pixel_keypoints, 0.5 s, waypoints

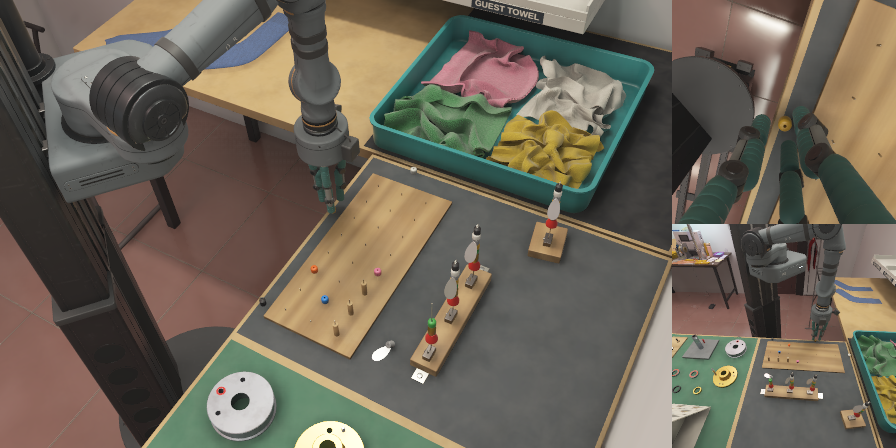R -10 -51 1475, 9 65 75, 87 -42 26, 26. Base. Camera 1908, -9 -65 -75

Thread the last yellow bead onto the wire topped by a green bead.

R489409508485479507505465507 B500500500
